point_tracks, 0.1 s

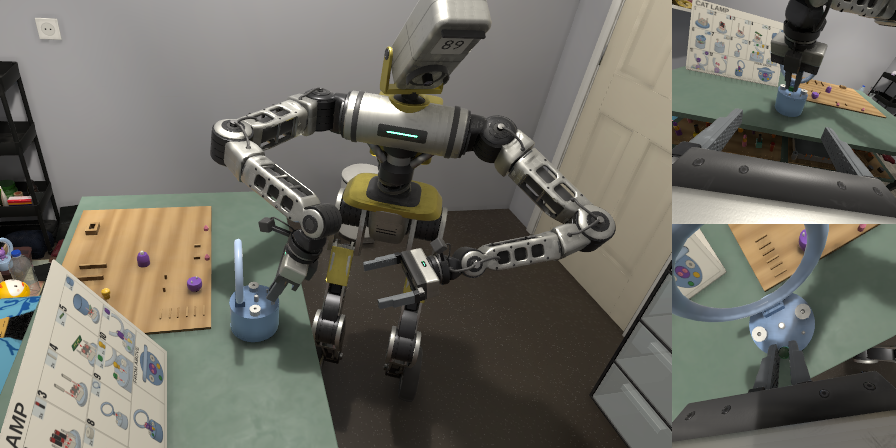R -129 141 1006, -49 70 52, 8 -56 83, 15. L 85 126 1025, -97 21 -9, -20 -56 81, 110. Base. Camera 798, 9 -82 -56
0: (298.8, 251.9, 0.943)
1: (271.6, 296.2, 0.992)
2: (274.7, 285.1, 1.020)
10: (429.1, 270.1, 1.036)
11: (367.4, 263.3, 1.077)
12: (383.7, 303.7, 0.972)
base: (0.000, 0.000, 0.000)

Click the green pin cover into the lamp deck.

0: (298.4, 253.5, 0.945)
1: (271.9, 295.5, 0.999)
2: (273.7, 289.0, 1.016)
10: (429.2, 269.9, 1.036)
11: (367.6, 263.2, 1.077)
12: (383.8, 303.5, 0.972)
